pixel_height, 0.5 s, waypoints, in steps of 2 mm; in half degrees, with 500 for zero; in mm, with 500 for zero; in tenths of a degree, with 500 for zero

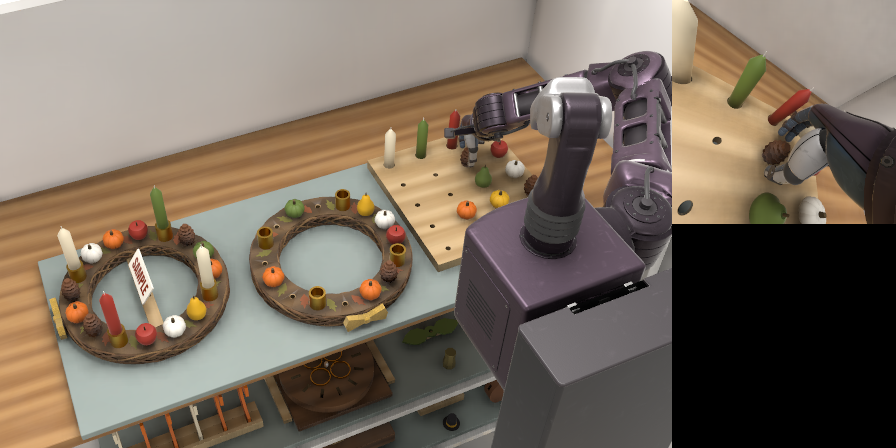R 252 1146 1299, 0 100 0, -6 0 100, 43, tips 12 11 104, 20 67 105, 5 67 105, -8 34 56, -18 32 50. Base. Camera 2074, -1 72 69, 100 1 0

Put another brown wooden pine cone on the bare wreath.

R467155460500500500498t500503500i500497500m500497500r500500500l500500500 B500500500
